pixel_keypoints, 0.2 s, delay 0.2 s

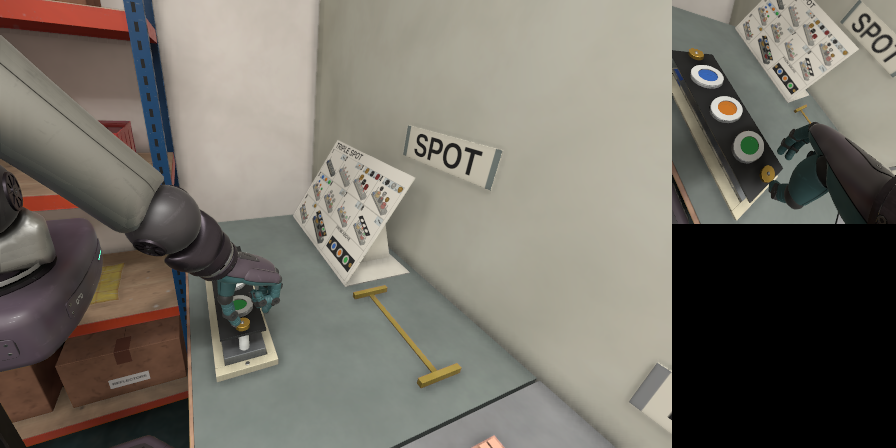R -144 145 519, -7 90 42, 64 -28 72, 38, tips 15 20 124, 24 73 125, 6 73 125, -10 40 66, -22 39 59. Base. Camera 472, 7 -90 -43

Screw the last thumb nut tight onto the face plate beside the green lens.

R404549506395654507419628505t500502500i500498500m500498500r500500501l501500500 B500500500
